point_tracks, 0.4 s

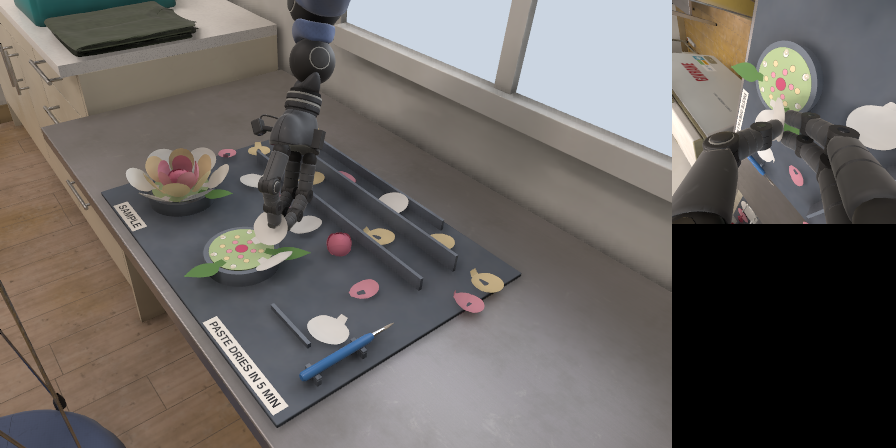R -96 -13 925, -21 98 3, 39 6 92, 0, tips 0 -13 176, 15 8 177, -15 6 178. Base. Camera 634, 3 -80 -60
0: (293.2, 144.9, 0.922)
1: (275.1, 214.6, 0.916)
2: (280.9, 215.5, 0.934)
3: (0.000, -0.013, 0.176)
4: (0.015, 0.008, 0.177)
5: (-0.015, 0.006, 0.178)
base: (0.000, 0.000, 0.000)

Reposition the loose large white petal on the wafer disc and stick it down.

0: (316.0, 149.0, 0.955)
1: (288.6, 212.3, 0.938)
2: (296.4, 215.7, 0.953)
3: (0.000, -0.012, 0.175)
5: (-0.015, 0.004, 0.177)
